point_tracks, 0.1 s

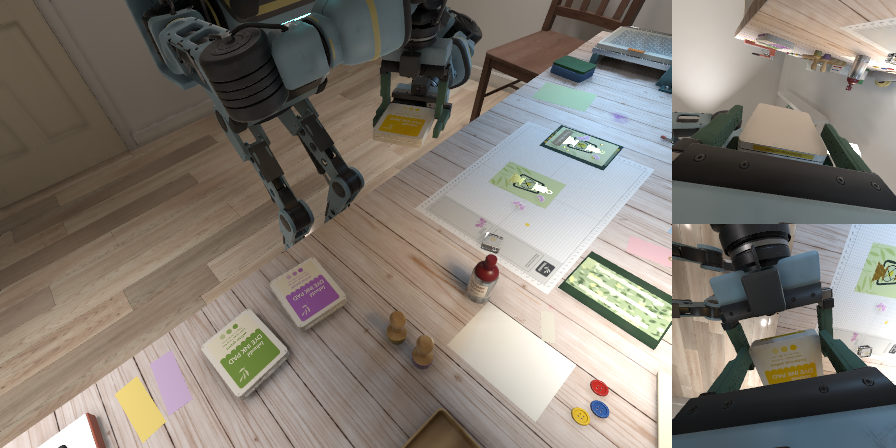R 148 -230 689, 8 68 73, 91 25 -34, 93. L 138 -194 695, -42 70 -58, 90 25 -34, 110. Camera 1285, -9 -66 -74
0: (416.1, 40.4, 0.602)
1: (383.1, 101.3, 0.708)
2: (440.0, 109.5, 0.670)
10: (421.8, 94.7, 0.765)
11: (438.2, 129.9, 0.673)
12: (374.0, 119.6, 0.718)

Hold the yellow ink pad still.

0: (416.1, 40.1, 0.601)
1: (385.9, 101.5, 0.706)
2: (437.0, 108.8, 0.672)
10: (420.3, 96.9, 0.759)
11: (436.7, 132.9, 0.667)
12: (372.1, 122.3, 0.712)
